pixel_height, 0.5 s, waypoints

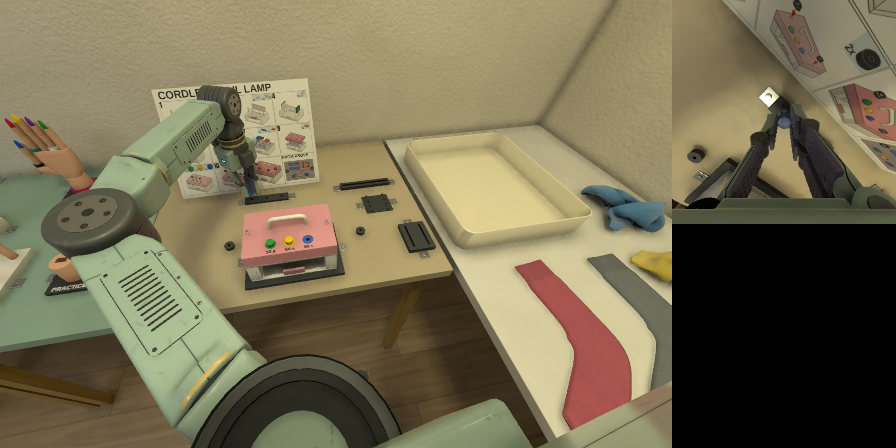R -254 496 575, 0 100 0, 57 0 82, 15. Base. Camera 547, 0 75 66, 100 0 0

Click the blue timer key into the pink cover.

R256179138500500500485 B501500500
